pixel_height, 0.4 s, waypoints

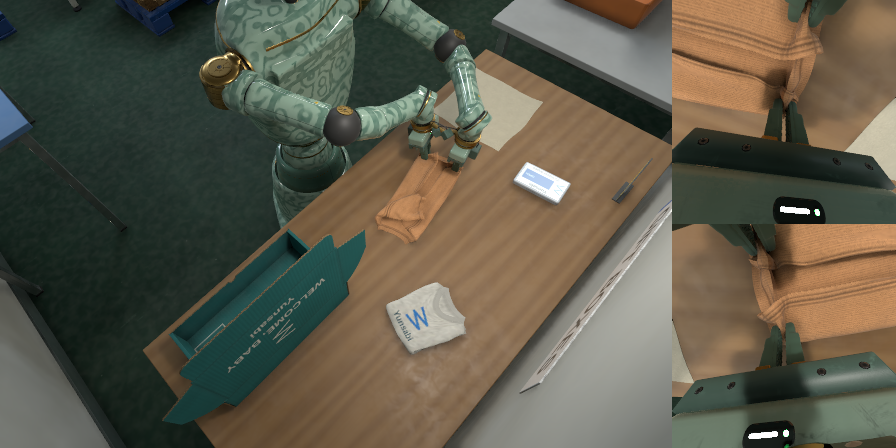R 184 1109 845, 14 99 -9, -51 -1 -86, 7. L 273 1110 795, -5 100 2, 53 1 85, 7. Base. Camera 1128, -8 87 48, 100 9 0

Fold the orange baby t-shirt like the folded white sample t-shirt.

R426147049500500500499 L457159048500499499499 B500500500
